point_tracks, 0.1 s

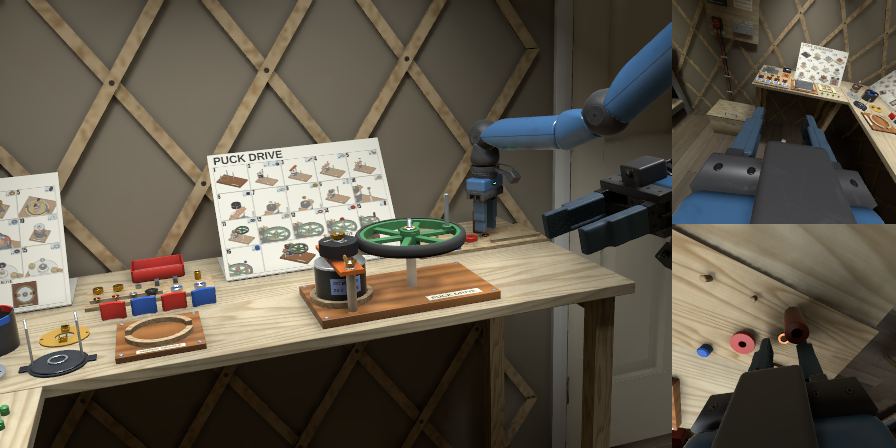R 371 2 1791, 7 96 26, 66 -24 72, 35. L 252 7 769, -92 33 -21, -29 -23 93, 56. Base. Camera 531, -7 -96 -26
0: (483.9, 176.4, 1.760)
1: (478.8, 226.5, 1.771)
2: (490.1, 221.2, 1.811)
10: (664.6, 193.4, 0.794)
11: (551.3, 221.5, 0.804)
12: (594.2, 238.3, 0.733)
base: (0.000, 0.000, 0.000)

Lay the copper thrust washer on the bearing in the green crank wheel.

0: (483.9, 178.6, 1.761)
1: (478.8, 228.6, 1.773)
2: (490.0, 223.3, 1.812)
10: (664.6, 193.6, 0.794)
11: (551.3, 221.6, 0.804)
12: (594.1, 238.4, 0.733)
